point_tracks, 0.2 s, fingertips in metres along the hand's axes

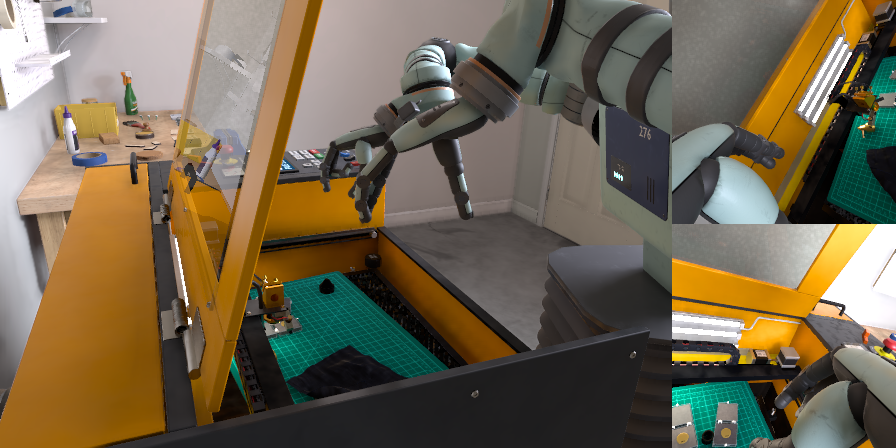R 6 -57 845, -24 97 1, -91 -23 34, 18, tips 13 17 104, 13 60 105, 6 36 62. L 80 -14 532, 0 93 36, 100 2 -4, 81, tips 13 10 103, 18 -89 104, 3 -90 105. Camera 459, 0 -93 -36
0: (357.3, 113.8, 0.844)
1: (349.9, 189.7, 0.838)
2: (327.9, 184.7, 0.851)
3 thumb: (0.013, 0.017, 0.104)
4 index: (0.013, 0.060, 0.105)
5 middle: (0.006, 0.036, 0.062)
10: (421.9, 85.4, 0.489)
11: (465.5, 209.2, 0.530)
12: (364.4, 207.8, 0.534)
13 thumb: (0.013, 0.010, 0.103)
14 index: (0.018, -0.089, 0.104)
15 middle: (0.003, -0.090, 0.105)

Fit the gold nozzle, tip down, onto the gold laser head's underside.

0: (359.7, 140.8, 0.838)
1: (346.1, 215.7, 0.820)
2: (323.9, 209.2, 0.837)
4 index: (0.013, 0.062, 0.105)
5 middle: (0.005, 0.037, 0.063)
10: (421.8, 84.8, 0.489)
11: (465.4, 208.9, 0.530)
12: (364.2, 207.3, 0.534)
